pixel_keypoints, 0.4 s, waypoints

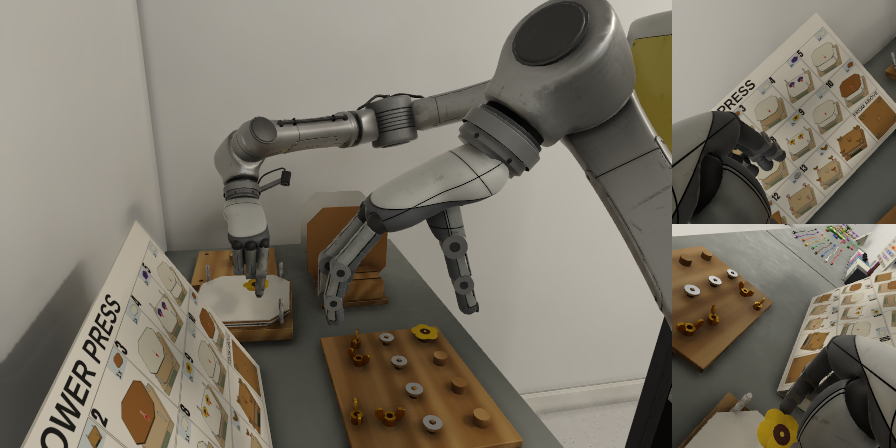R -138 102 769, -1 95 33, 24 32 -92, 26, tips 14 21 134, 16 80 135, 7 47 74, -11 45 65. L 60 68 401, -1 94 33, 100 0 5, 104, tips 9 10 133, 25 -112 135, 6 -113 135, -11 -113 131. Base. Camera 454, 2 -94 -33

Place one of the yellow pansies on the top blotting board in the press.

R399498521403586512403598530t500506499i501495499m500500500r500500501 L572418499 B500500500
